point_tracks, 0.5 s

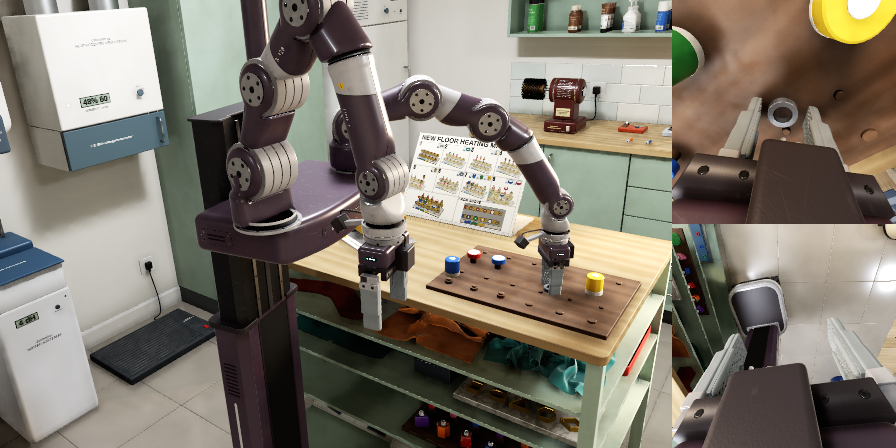R 83 136 974, 6 93 37, -48 35 -81, 94. L 549 155 1503, 7 93 37, -2 37 -93, 49. Base. Camera 759, -6 -93 -37
0: (383.1, 238.9, 0.929)
1: (398.6, 290.2, 1.019)
2: (370.3, 322.2, 0.928)
10: (553.2, 240.8, 1.459)
11: (554.4, 290.2, 1.471)
12: (545.7, 277.6, 1.535)
base: (0.000, 0.000, 0.000)

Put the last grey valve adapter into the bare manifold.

0: (383.1, 239.0, 0.929)
1: (398.6, 290.3, 1.019)
2: (370.3, 322.2, 0.928)
10: (553.1, 241.1, 1.459)
11: (551.8, 286.8, 1.490)
12: (548.1, 281.5, 1.517)
